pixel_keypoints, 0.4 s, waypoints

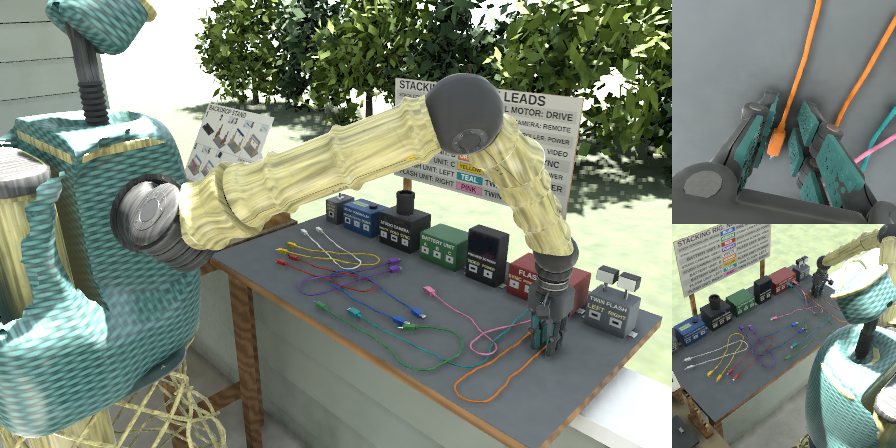R 474 264 1213, 9 89 44, -66 -28 70, 23. Base. Camera 739, -2 -92 -38

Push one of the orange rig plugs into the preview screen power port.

R712604498713673505704668492 B500500500
